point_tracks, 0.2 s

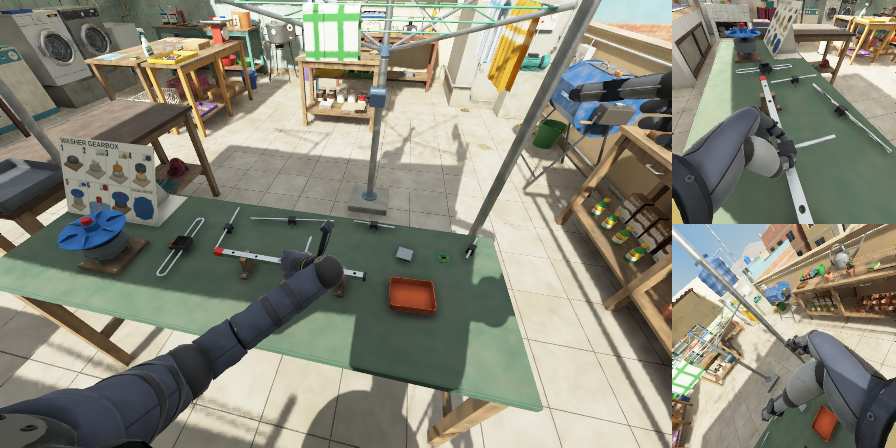R 286 -128 261, -32 -38 87, 95 -13 29, 96, tips 15 -12 123, 21 106 124, 4 106 125, -13 107 122, -28 104 102. L -98 103 785, 11 14 98, 98 13 -13, 10, tips 16 -30 124, 15 -64 125, 7 -45 62, -10 -43 56, -22 -41 51. Base. Camera 721, 0 -73 -69
0: (883.9, 82.9, 0.157)
1: (586.2, 91.9, 0.245)
2: (660.9, 93.9, 0.278)
3: (0.015, -0.012, 0.123)
4: (0.021, 0.106, 0.124)
5: (0.004, 0.106, 0.125)
6: (-0.013, 0.107, 0.122)
7: (-0.028, 0.104, 0.102)
10: (290.5, 257.4, 0.666)
11: (306.6, 258.7, 0.783)
12: (296.9, 257.2, 0.786)
13: (0.016, -0.030, 0.124)
14: (0.015, -0.064, 0.125)
15: (0.007, -0.045, 0.062)
16: (-0.010, -0.043, 0.056)
17: (-0.022, -0.041, 0.051)
base: (0.000, 0.000, 0.000)

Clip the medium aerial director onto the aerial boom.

0: (883.5, 82.9, 0.157)
1: (586.2, 91.9, 0.245)
2: (660.7, 93.9, 0.278)
10: (291.1, 259.6, 0.673)
11: (305.2, 260.5, 0.790)
12: (298.7, 259.6, 0.793)
13: (0.017, -0.041, 0.121)
14: (0.017, -0.052, 0.122)
15: (0.007, -0.045, 0.063)
16: (-0.010, -0.044, 0.055)
17: (-0.021, -0.041, 0.051)
